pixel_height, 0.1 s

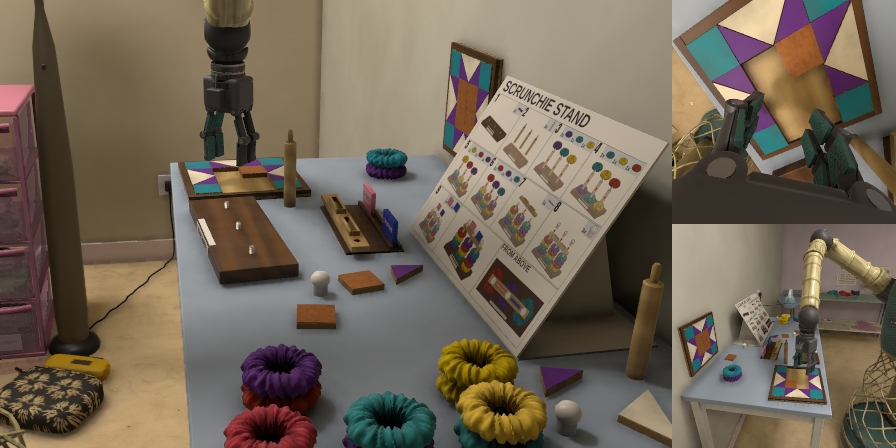R -191 403 1414, 0 100 0, 89 0 -46, 61. Base. Camera 474, 1 36 93, 100 -3 0

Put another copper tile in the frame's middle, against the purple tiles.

R261150073500491500500 B500500500
